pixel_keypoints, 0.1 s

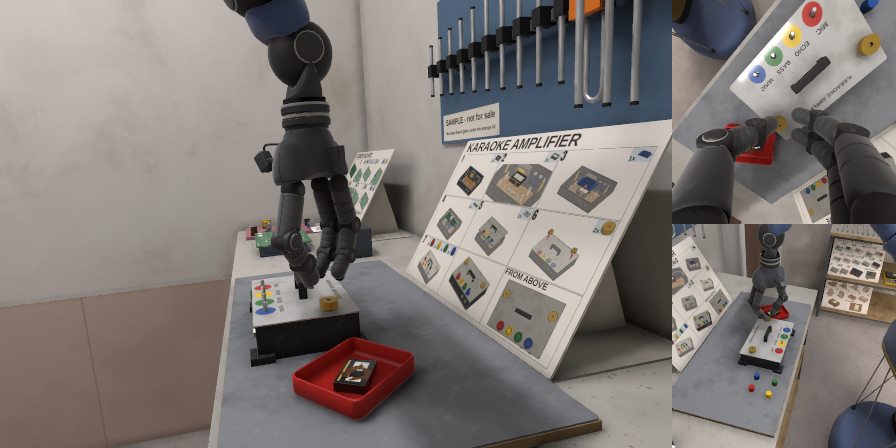R -22 56 540, 8 98 16, 58 -18 80, 17, tips 0 -20 176, 15 19 177, -15 20 178. Base. Camera 252, -7 -98 -16

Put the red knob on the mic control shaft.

R468421570471554568480545566t500502500i500498500m500499500 B500500500
